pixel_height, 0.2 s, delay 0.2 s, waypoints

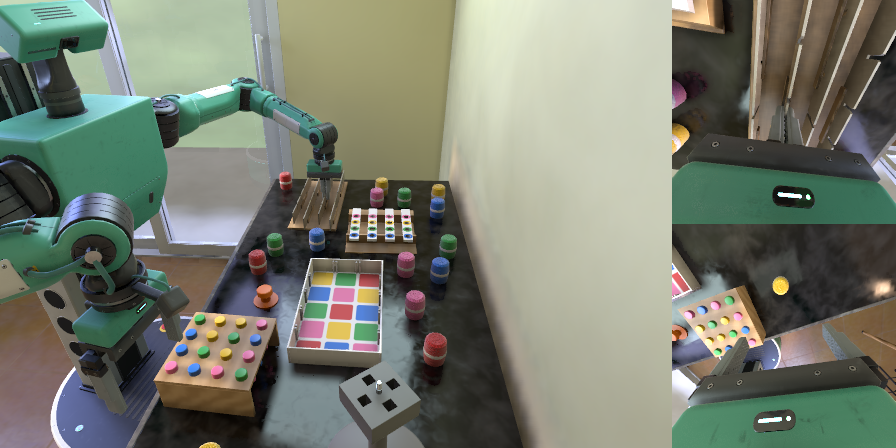R -267 443 389, 0 100 0, -28 0 -96, 110. L -57 648 1275, -1 100 -1, -99 0 13, 2. Base. Camera 684, -2 51 86, 100 4 0

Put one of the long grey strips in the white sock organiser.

R146364241500500500500 L324185072500499500498 B500500500
